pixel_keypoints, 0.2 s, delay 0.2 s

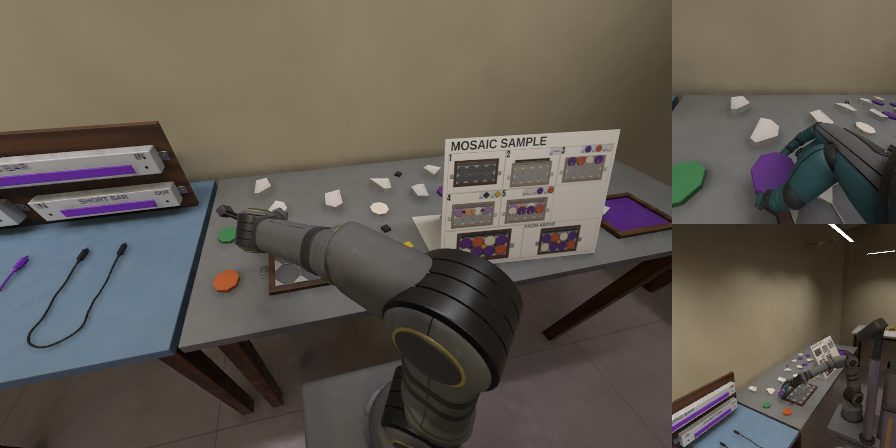R -173 13 621, -47 39 79, 54 -58 61, 35, tips 12 4 104, 13 66 105, 6 38 52. Base. Head -12 44. Camera 1344, 0 -72 -69

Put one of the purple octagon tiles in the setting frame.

R446475493426514502437500487t501513499i501488498m500500500 B441464497
